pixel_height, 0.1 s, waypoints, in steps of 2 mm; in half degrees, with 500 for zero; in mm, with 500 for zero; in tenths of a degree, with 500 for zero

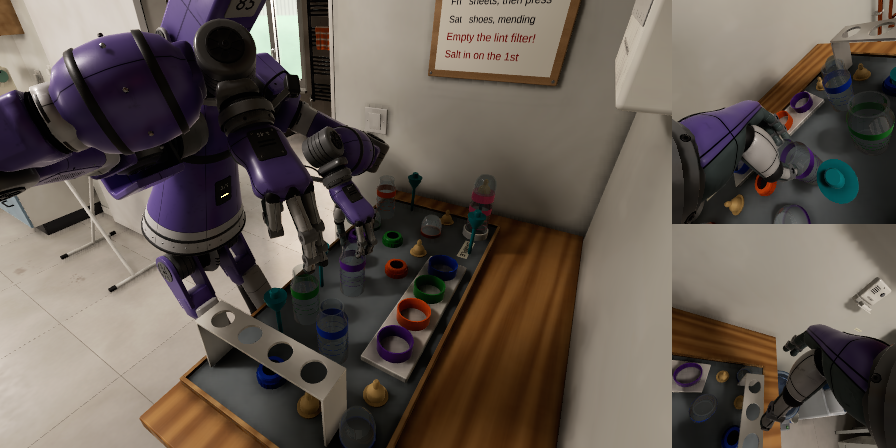R -61 253 378, 0 100 0, 53 0 -85, 96, tips 15 -12 123, 24 105 124, 6 106 125, -10 40 66. L 25 458 642, 0 100 0, -67 0 74, 38, tips 15 -20 124, 24 -73 125, 7 -73 125, -10 -40 63. Base. Camera 1477, -1 53 85, 100 2 0

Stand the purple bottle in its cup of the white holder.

R292235612500500500500t500500500i499500500m500500500r500500500 L353239519500499500485t502482496i499510498m499509498r500500497 B500500500
